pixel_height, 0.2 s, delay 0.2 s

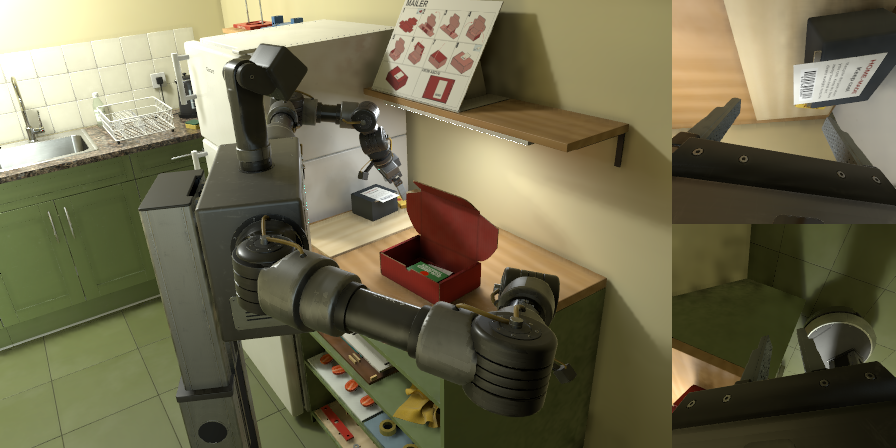R 282 787 835, 12 96 25, -48 28 -83, 35. L 134 710 1722, 31 88 35, -38 -22 90, 110. Base. Camera 843, -4 43 90, 100 8 0

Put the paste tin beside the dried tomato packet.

R518392056 L403184098485501495500 B500500500
